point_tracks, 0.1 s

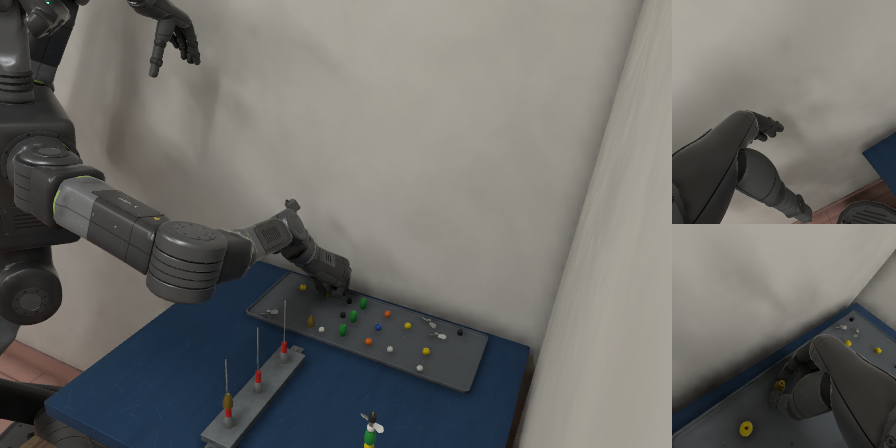R -14 143 1194, -7 70 71, 100 3 8, 6, tips 15 32 124, 15 63 126, 7 43 74, -10 40 66, -21 39 59. L -314 -311 1060, -11 84 53, -44 44 -78, 96, tips 15 12 123, 21 -106 124, 4 -106 125, -13 -107 122, -28 -104 102. Base. Camera 693, 6 -89 -45
0: (332.4, 251.9, 1.109)
1: (322.6, 288.2, 1.193)
2: (334.4, 288.4, 1.195)
3: (0.015, 0.032, 0.124)
4: (0.015, 0.063, 0.126)
5: (0.007, 0.043, 0.074)
6: (-0.010, 0.040, 0.066)
7: (-0.021, 0.039, 0.059)
10: (170.9, -1.8, 0.996)
11: (153.2, 69.9, 1.014)
12: (193.3, 57.4, 1.105)
13: (0.015, 0.012, 0.123)
14: (0.021, -0.106, 0.124)
15: (0.004, -0.106, 0.125)
16: (-0.013, -0.107, 0.122)
17: (-0.028, -0.104, 0.102)
base: (0.000, 0.000, 0.000)

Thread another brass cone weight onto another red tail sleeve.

0: (332.4, 251.9, 1.109)
1: (324.0, 288.3, 1.193)
2: (333.1, 288.4, 1.195)
3: (0.015, 0.036, 0.125)
4: (0.016, 0.058, 0.126)
6: (-0.010, 0.041, 0.066)
10: (170.8, -1.9, 0.996)
11: (153.1, 69.9, 1.014)
12: (193.2, 57.4, 1.105)
